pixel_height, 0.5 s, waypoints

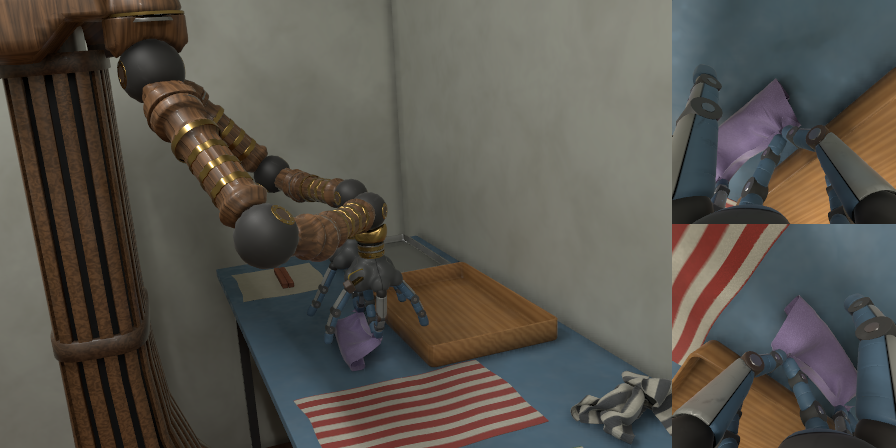R 41 655 1467, 0 100 0, -25 0 97, 0, tips 0 -8 180, 115 0 177, 1 9 181, -115 0 177. L 4 655 1630, -1 100 0, -25 0 97, 0, tips 0 9 179, 124 0 174, 0 -9 180, -116 0 177. Base. Camera 725, -2 26 97, 100 8 0

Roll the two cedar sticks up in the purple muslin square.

R378331063500500500500t500516490i501500500m499477486r500500500 L360305062500500500500t500486492i505500496m500521487r500500500
